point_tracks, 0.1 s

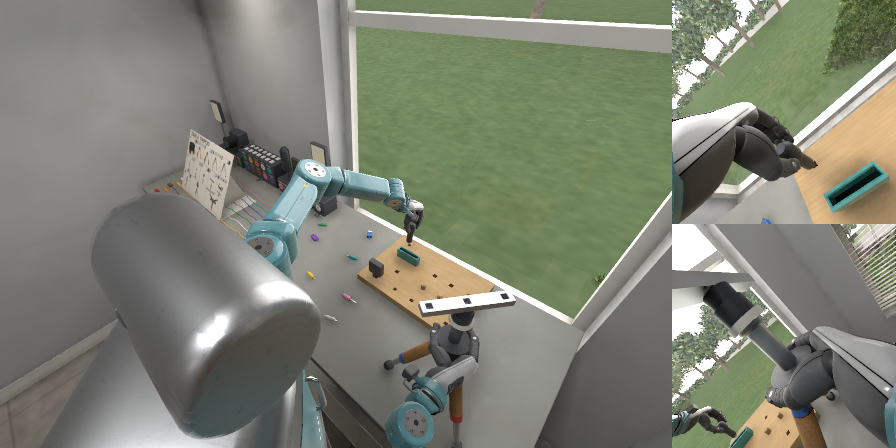R 247 229 680, 9 -58 81, 100 3 -9, 35, tips 16 21 123, 24 75 125, 7 67 124. L 269 11 1113, 6 76 64, -71 49 -51, 23, tips 15 -28 124, 24 -65 126, 6 -67 125. Base. Camera 863, -6 -76 -65
0: (461.5, 383.0, 0.583)
1: (435.6, 327.3, 0.683)
2: (461.7, 328.9, 0.678)
3: (0.016, 0.021, 0.123)
4: (0.024, 0.075, 0.125)
5: (0.007, 0.067, 0.124)
10: (413.9, 198.6, 1.036)
11: (407.1, 229.0, 1.102)
12: (414.1, 223.0, 1.124)
13: (0.015, -0.028, 0.124)
14: (0.024, -0.065, 0.126)
15: (0.006, -0.067, 0.125)
base: (0.000, 0.000, 0.000)

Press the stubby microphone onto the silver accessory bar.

0: (461.5, 383.1, 0.583)
1: (439.2, 327.7, 0.682)
2: (458.1, 328.8, 0.678)
3: (0.015, 0.035, 0.121)
4: (0.024, 0.065, 0.124)
5: (0.006, 0.062, 0.122)
10: (414.4, 194.9, 1.026)
11: (408.7, 224.7, 1.096)
12: (413.3, 220.9, 1.111)
13: (0.016, -0.041, 0.121)
14: (0.023, -0.058, 0.124)
15: (0.006, -0.062, 0.123)
